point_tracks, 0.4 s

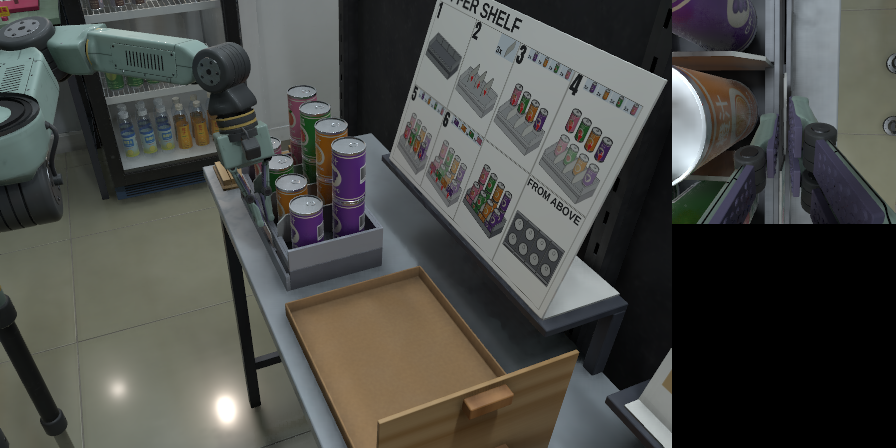R -125 -19 1014, 21 91 35, -92 31 -24, 7. Base. Camera 655, -1 -81 -59
0: (242.5, 143.9, 0.972)
1: (268.9, 209.2, 1.017)
2: (253.8, 214.0, 1.011)
base: (0.000, 0.000, 0.000)

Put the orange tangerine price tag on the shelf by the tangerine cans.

0: (246.1, 141.0, 0.971)
1: (272.8, 206.5, 1.017)
2: (256.9, 211.5, 1.010)
